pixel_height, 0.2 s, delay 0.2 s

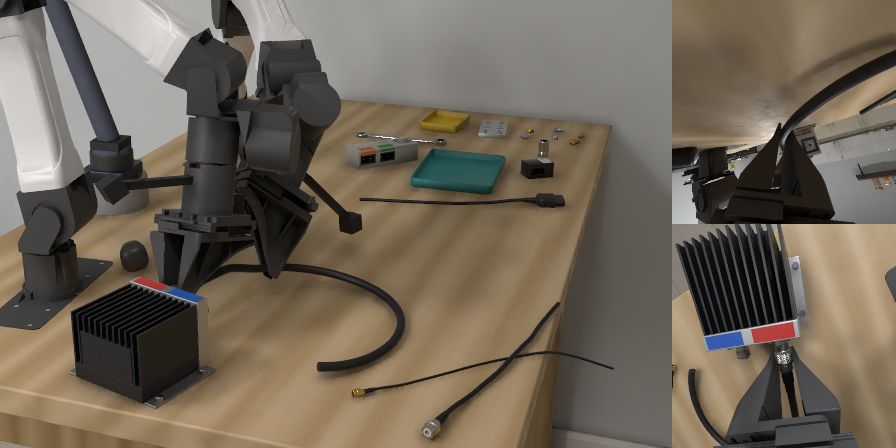R -169 459 968, -8 96 -28, -84 9 54, 19. L -68 481 1093, -36 69 -63, 57 -38 -73, 9. Camera 510, 1 36 93, 100 -1 0

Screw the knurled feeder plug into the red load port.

R173295051461500441496 L273268030500500500496
